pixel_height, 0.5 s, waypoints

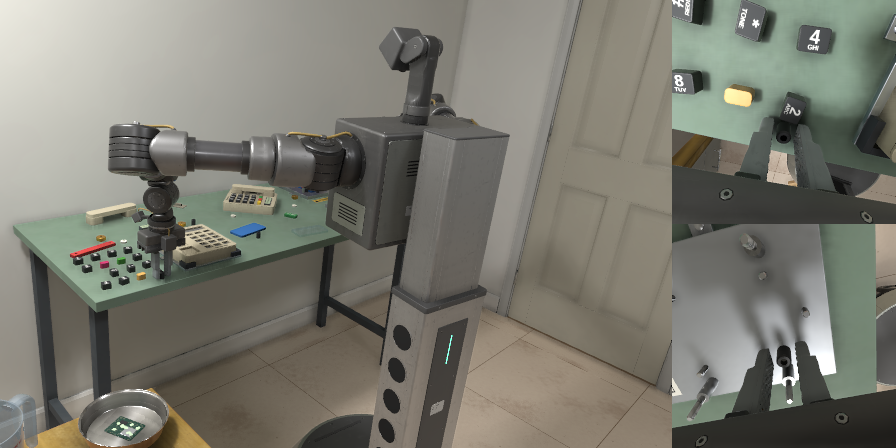R 152 662 1961, 0 100 0, 71 0 -70, 23. L -387 674 1330, 0 100 -1, 69 0 73, 22. Base. Camera 692, 4 35 94, 99 -10 0

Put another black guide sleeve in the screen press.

R358206037 L162268026500500500486
